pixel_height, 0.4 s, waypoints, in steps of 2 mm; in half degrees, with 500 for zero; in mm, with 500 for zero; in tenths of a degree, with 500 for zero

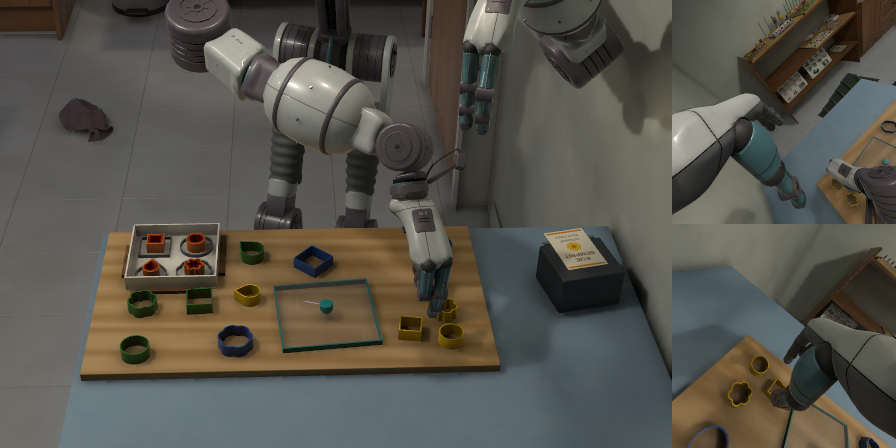R 165 1193 1467, -1 100 2, 19 2 -98, 34, tips 21 20 154, 21 96 155, 9 54 93. L 219 798 1439, 0 100 0, 27 0 96, 119, tips 21 13 152, 30 -130 154, 6 -130 154. Base. Camera 2077, 1 58 81, 100 -1 0

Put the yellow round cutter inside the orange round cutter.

R451309433498484499501t500500500i500500500m500500499 L480095640500500500500 B500500500
